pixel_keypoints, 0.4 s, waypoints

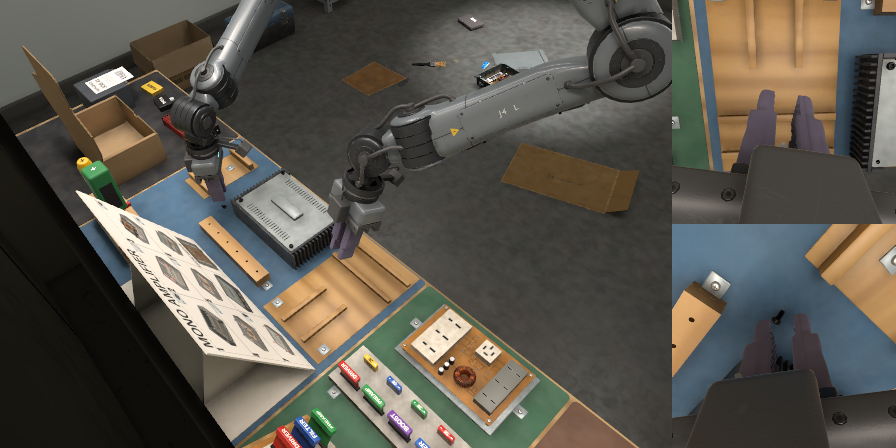R -266 -72 1188, 7 66 75, -5 -74 67, 17. L 12 42 945, -23 76 60, -50 -63 60, 17. Base. Camera 868, -7 -66 -75

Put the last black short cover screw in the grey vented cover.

R368390501377458503386442500 L522454500501523500512543500
